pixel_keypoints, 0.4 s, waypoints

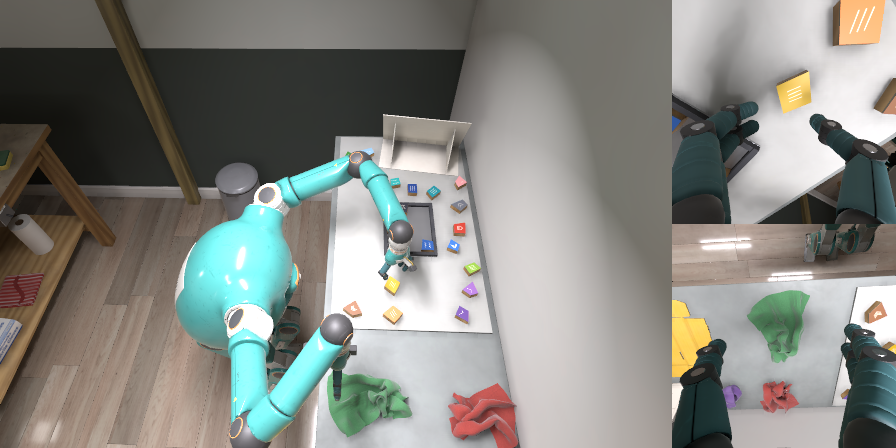R 6 373 1159, 2 60 80, 4 -80 60, 126, tips 0 -75 146, 12 74 147, -12 74 147. L 201 163 1525, 2 59 81, -83 46 -32, 57, tips 0 38 145, 12 -36 147, -12 -36 146. Base. Camera 1412, -2 -60 -80

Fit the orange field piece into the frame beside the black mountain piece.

R501685500t500500500 L560596459548634457566609465t500500500m500500500 B500500500
